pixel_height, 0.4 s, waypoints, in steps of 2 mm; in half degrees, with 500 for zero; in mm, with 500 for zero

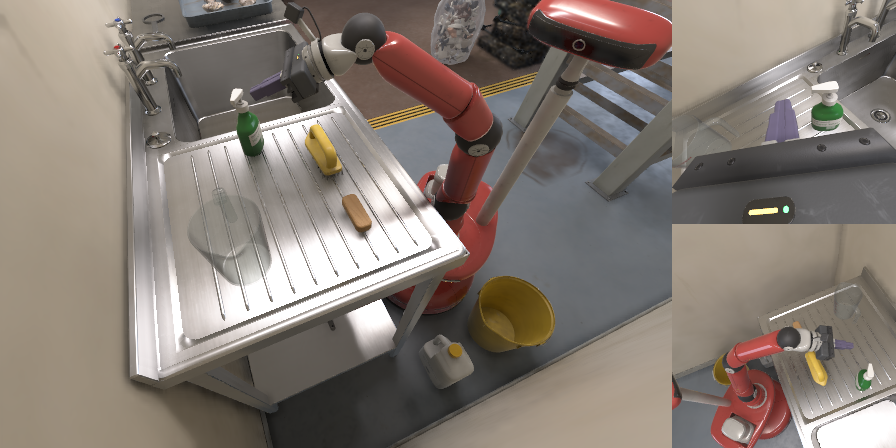R -163 338 563, -91 41 -1, -1 0 100, 0. Camera 1446, -2 81 58, 100 3 0

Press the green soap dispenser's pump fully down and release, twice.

R248080550499499503501
